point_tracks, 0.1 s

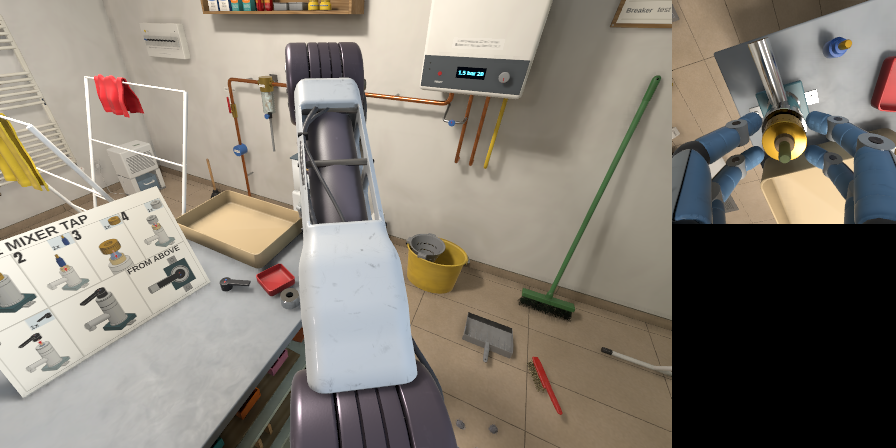R -58 -25 951, 0 83 56, -69 40 -60, 40, tips 19 -27 147, 18 28 146, -18 28 147, -18 -28 147. Camera 643, 0 -82 -57
0: (314.9, 180.1, 0.884)
1: (323.2, 211.3, 0.969)
2: (309.3, 218.8, 0.933)
3: (0.019, -0.027, 0.147)
4: (0.018, 0.028, 0.146)
5: (-0.018, 0.028, 0.147)
6: (-0.018, -0.028, 0.147)

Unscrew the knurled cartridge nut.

0: (315.1, 180.2, 0.884)
1: (325.2, 213.4, 0.959)
2: (307.2, 216.7, 0.943)
3: (0.019, -0.027, 0.146)
